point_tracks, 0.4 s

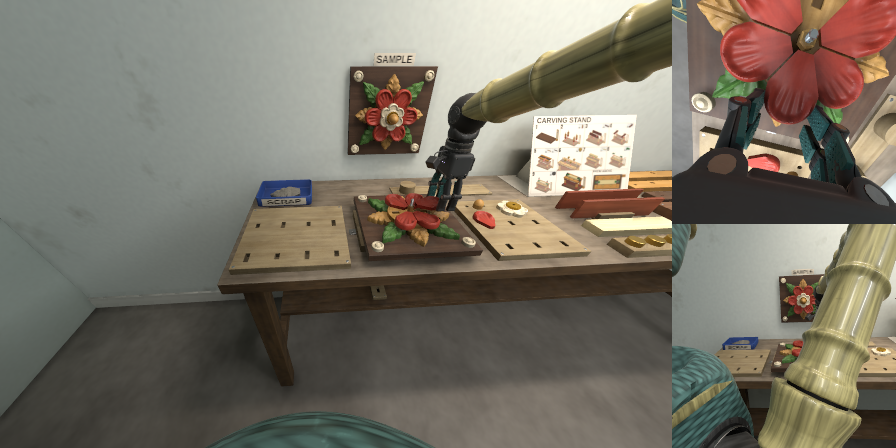R 310 -72 662, 0 80 60, -8 -60 80, 57. Camera 405, 0 -80 -60
0: (452.7, 159.2, 0.589)
1: (446.1, 205.6, 0.631)
2: (434.3, 192.2, 0.692)

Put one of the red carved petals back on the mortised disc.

0: (453.0, 160.4, 0.590)
1: (445.1, 205.3, 0.637)
2: (435.7, 194.4, 0.687)
